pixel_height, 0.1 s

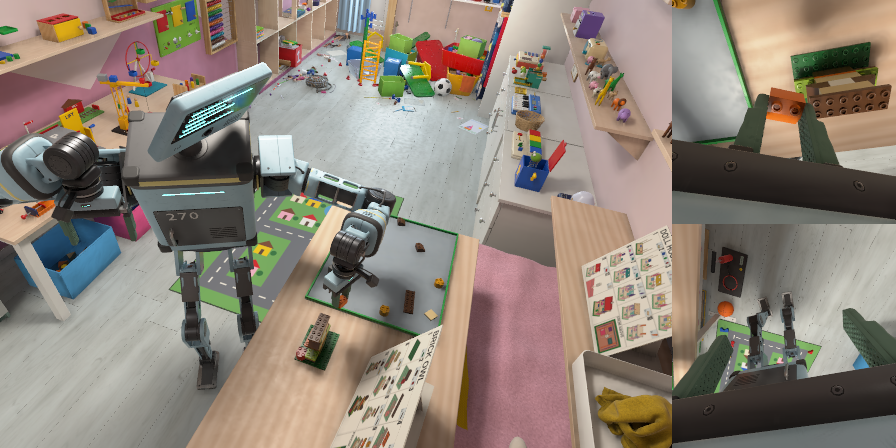R -467 656 674, 0 100 0, -98 0 -19, 110. L 84 926 750, -1 100 1, -68 1 -73, 30. Base. Camera 1081, 5 65 76, 100 -8 0

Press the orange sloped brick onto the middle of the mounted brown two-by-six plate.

R103236425 L331305155500481499470 B500500500
